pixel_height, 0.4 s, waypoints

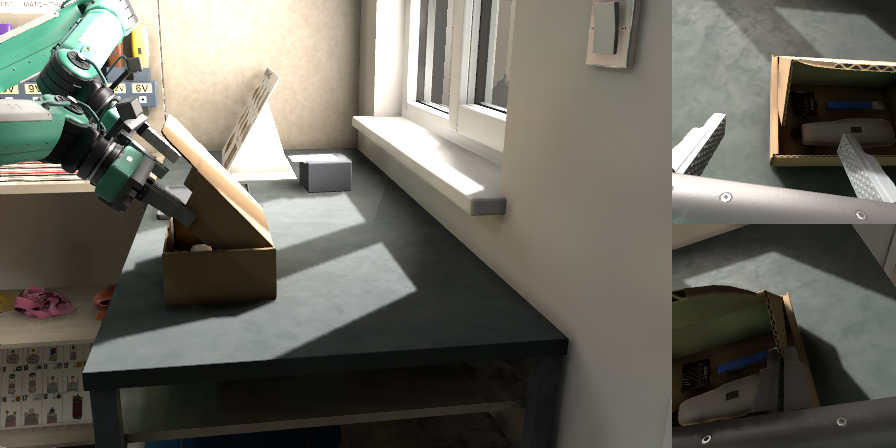R -211 262 909, 79 60 12, 10 7 -99, 2. L -289 229 1122, 73 68 5, 4 3 -100, 101. Base. Camera 394, 0 29 96, 100 -1 0

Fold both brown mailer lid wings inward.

R185215131500500500499 L159149179510528516509 B500500500
